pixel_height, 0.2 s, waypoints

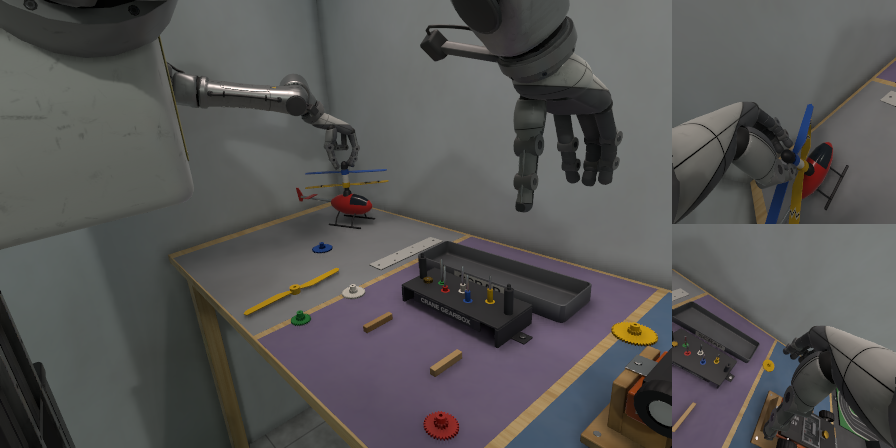R 226 151 464, 0 100 0, 83 0 56, 104, tips 9 -10 133, 25 112 135, 7 113 135, -11 113 131. L -8 246 1170, 0 100 0, -88 0 -47, 25, tips 15 -30 134, 26 -71 136, 7 -71 135, -11 -44 71. Base. Camera 424, -4 34 94, 99 12 0

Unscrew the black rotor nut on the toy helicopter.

R550184273500500500500 L342162177500500500491t501496500i500507499m500504500r500500500 B500500500
